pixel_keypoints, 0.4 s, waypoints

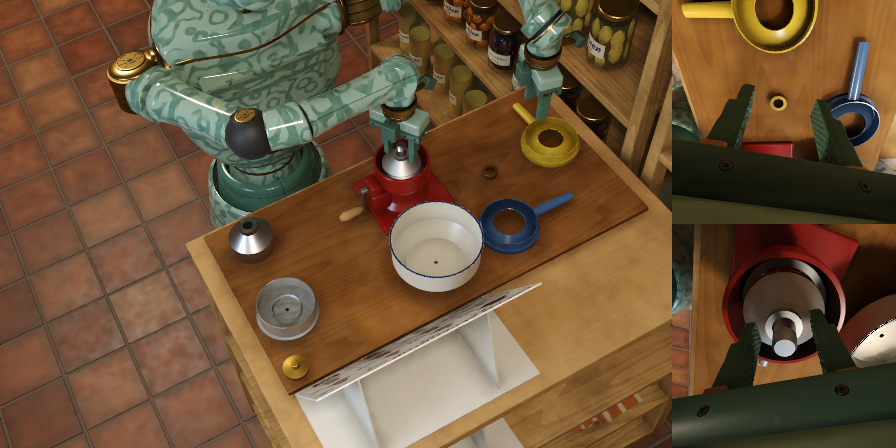R 132 -148 1796, 9 58 81, 85 38 -37, 46. L 404 -244 1792, 9 58 81, 24 78 -59, 52. Base. Camera 1533, -8 -58 -81

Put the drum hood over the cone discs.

R561320491548373492576390492 L703255500 B500500499
